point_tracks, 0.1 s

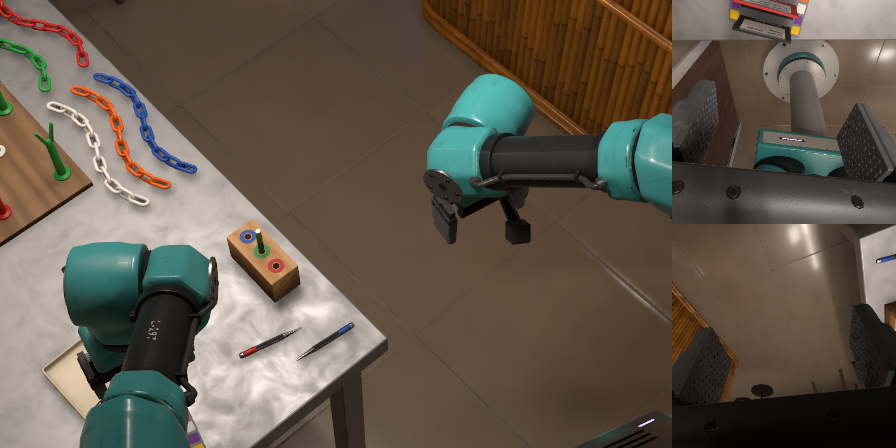R 185 -18 1440, 4 54 84, -87 44 -24, 94. L -224 164 1298, 4 54 84, 87 -44 24, 94. Camera 1460, -4 -54 -84
0: (484.9, 153.7, 1.339)
1: (515.3, 190.3, 1.454)
2: (441.1, 228.8, 1.426)
10: (120.5, 315.7, 1.198)
11: (186.0, 342.1, 1.312)
12: (96.6, 388.1, 1.285)

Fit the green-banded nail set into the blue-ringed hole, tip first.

0: (484.9, 153.7, 1.339)
1: (502.5, 196.9, 1.449)
2: (454.4, 221.9, 1.431)
